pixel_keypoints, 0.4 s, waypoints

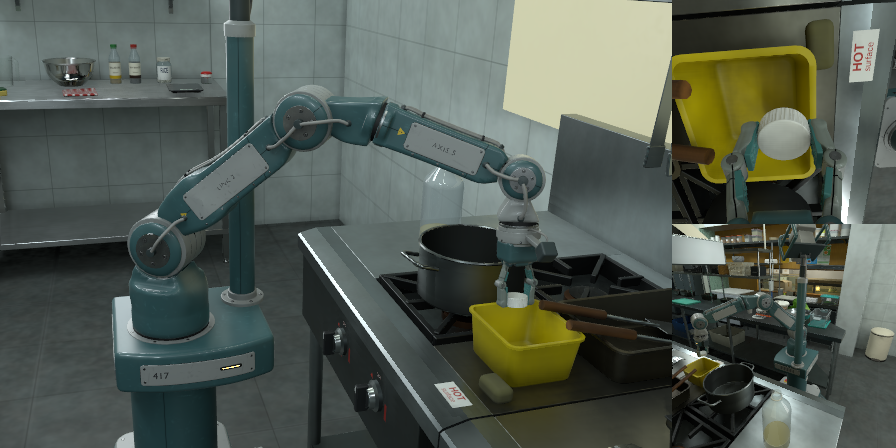R 295 124 1156, 0 98 18, -96 5 -27, 36. Base. Camera 1487, 3 -94 -34

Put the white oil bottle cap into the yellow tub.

R692505519701607517678612518 B500500500
